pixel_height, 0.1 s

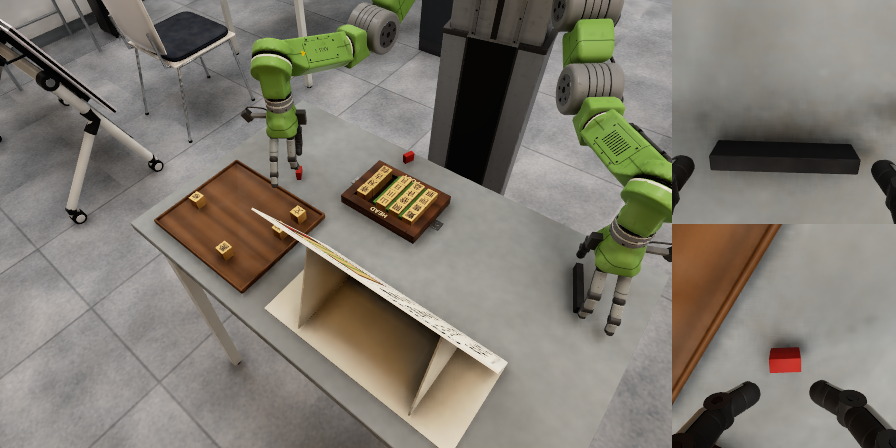R -158 718 805, 0 100 0, 8 0 100, 126, tips 18 -99 131, 18 104 128, -18 24 147, -18 -24 147. L 437 749 447, 0 100 0, -30 0 -95, 126, tips 18 99 131, 18 -103 128, -18 -68 146, -18 68 146. Base. Camera 782, -5 77 64, 100 6 0

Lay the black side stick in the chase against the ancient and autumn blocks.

R289157063500500500500t500500500i500500500m500500501r500500501 L590286024500500500500t500500500i500500500m500500500r500499500 B500500500
